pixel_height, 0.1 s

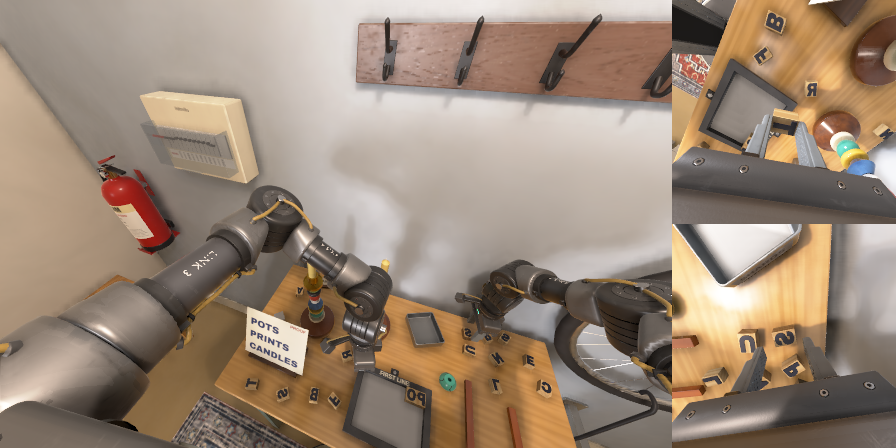R 461 768 355, 0 100 0, 23 0 97, 52. L 67 670 234, 4 100 0, -2 0 100, 33. Base. Camera 822, 0 65 76, 100 0 0

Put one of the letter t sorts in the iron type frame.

R472328054 L381370119500522496467 B500500500
